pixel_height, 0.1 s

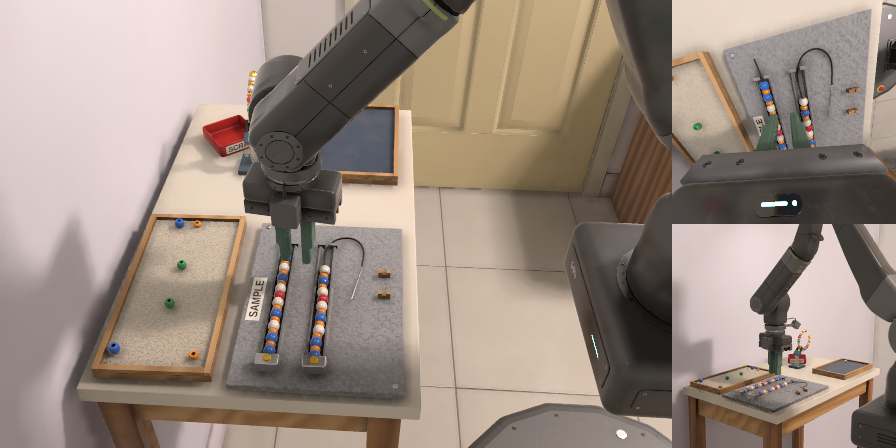R -53 588 620, 0 100 0, 98 0 -21, 18. Base. Camera 637, 0 66 75, 100 0 0

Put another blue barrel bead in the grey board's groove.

R261237050500495500500
